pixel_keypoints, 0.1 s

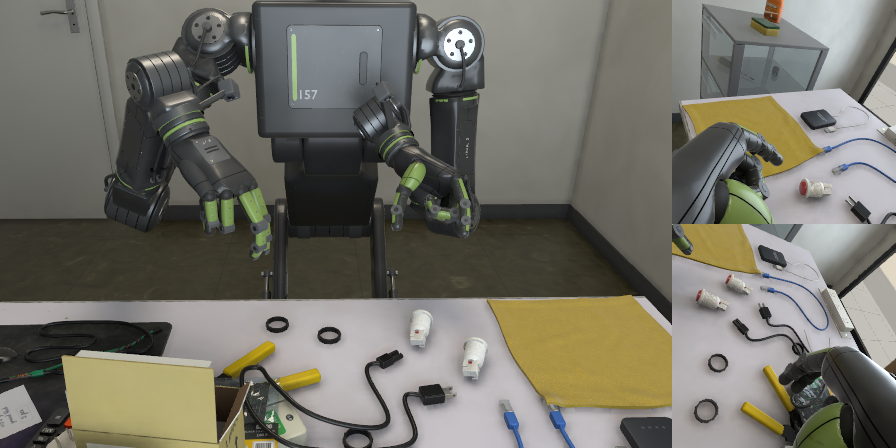R -137 16 777, 0 90 43, 78 27 -57, 81, tips 15 -1 125, 24 95 126, 7 95 126, -10 40 66, -22 40 59. L 137 2 839, -16 88 -44, -98 -9 18, 55, tips 15 1 124, 15 -94 126, 6 -44 74, -10 -40 66, -21 -39 60. Camera 499, 1 -91 -42

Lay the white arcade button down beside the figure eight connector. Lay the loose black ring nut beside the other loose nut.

R387382495369495495420527495t500500500i500500500m500500500r500500500l501500501 L600397500568498499617504500t500500500i500500500m500500500r500500500l500500500
